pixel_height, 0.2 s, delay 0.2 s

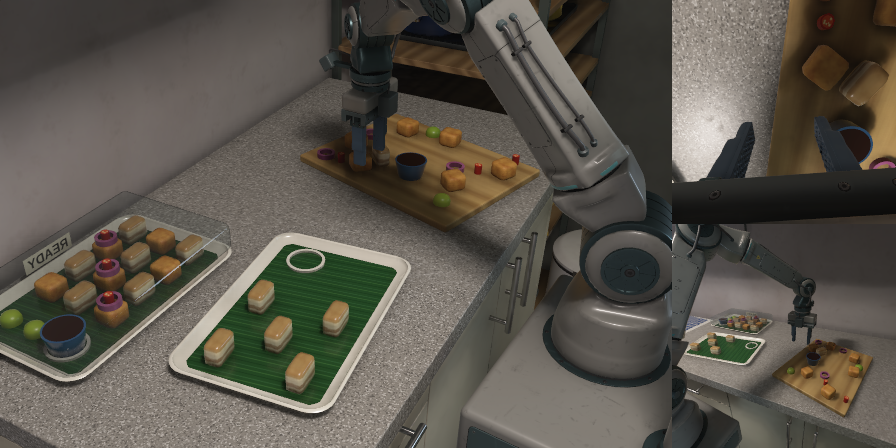R 58 597 1187, 1 100 1, 53 -1 84, 56. Camera 682, 0 53 85, 100 0 0

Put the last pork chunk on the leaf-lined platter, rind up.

R373142083500464500500
